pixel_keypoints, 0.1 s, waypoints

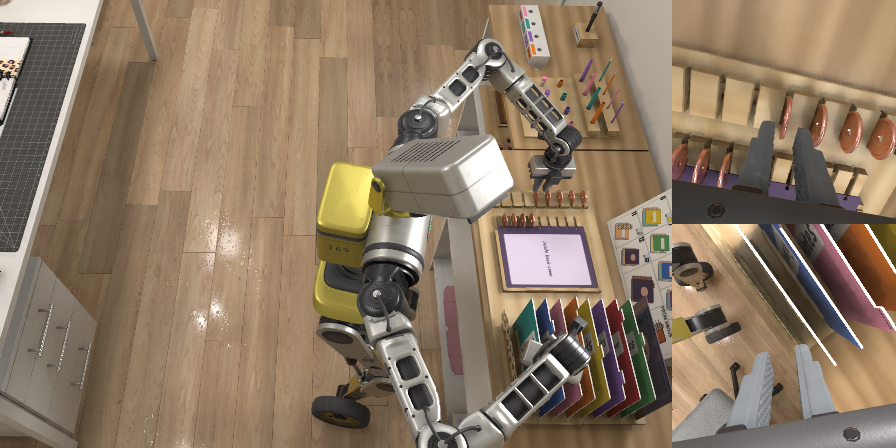R 429 303 1295, 7 33 94, 92 35 -19, 20. L 575 -103 1727, -2 51 86, 100 1 1, 17. Base. Camera 2310, 1 -51 -86

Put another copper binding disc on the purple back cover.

R716703500694708499709717500 L712418519705455518693455518 B500500500
